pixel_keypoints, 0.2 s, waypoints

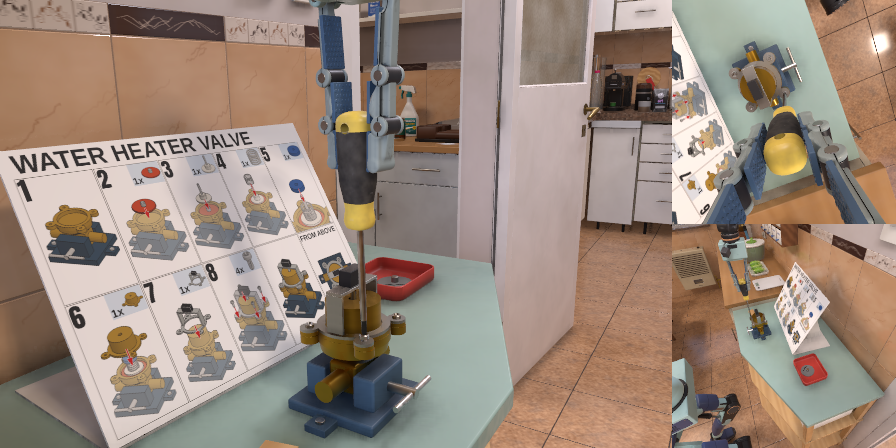R 21 -68 498, 3 97 23, 74 13 -66, 31. Base. Camera 1157, -3 -97 -23

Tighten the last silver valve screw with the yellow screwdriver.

R520151498501372482546373515 B500500500
